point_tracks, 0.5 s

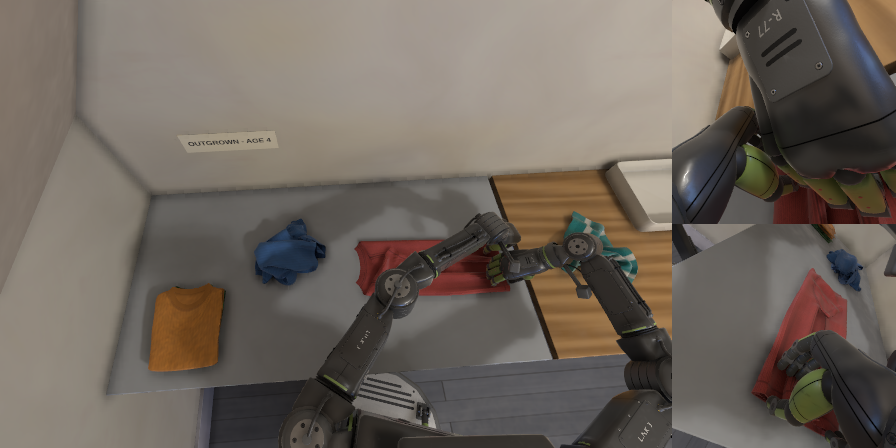R 480 163 920, 2 47 88, -100 4 0, 36, tips 15 21 124, 21 73 125, 4 72 126, -12 73 122, -28 74 110. L 477 74 968, -1 42 91, -94 30 -15, 36, tips 15 -21 124, 21 -72 126, 4 -73 125, -13 -73 121, -28 -75 109. Base. Camera 920, 0 -46 -89
0: (523.2, 264.8, 0.815)
1: (512.2, 279.3, 0.920)
2: (492.7, 280.1, 0.920)
3: (0.015, 0.021, 0.124)
4: (0.021, 0.073, 0.125)
5: (0.004, 0.072, 0.126)
6: (-0.012, 0.073, 0.122)
7: (-0.028, 0.074, 0.110)
10: (513.7, 231.7, 0.859)
11: (485.1, 250.4, 0.964)
12: (501.3, 244.5, 0.972)
13: (0.015, -0.021, 0.124)
14: (0.021, -0.072, 0.126)
15: (0.004, -0.073, 0.125)
16: (-0.013, -0.073, 0.121)
17: (-0.028, -0.075, 0.109)
base: (0.000, 0.000, 0.000)

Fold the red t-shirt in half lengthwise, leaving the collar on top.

0: (522.6, 265.5, 0.817)
1: (511.7, 279.9, 0.923)
2: (492.2, 280.7, 0.923)
7: (-0.028, 0.075, 0.110)
10: (513.0, 232.4, 0.863)
11: (484.6, 250.9, 0.968)
12: (500.7, 245.1, 0.976)
14: (0.021, -0.073, 0.126)
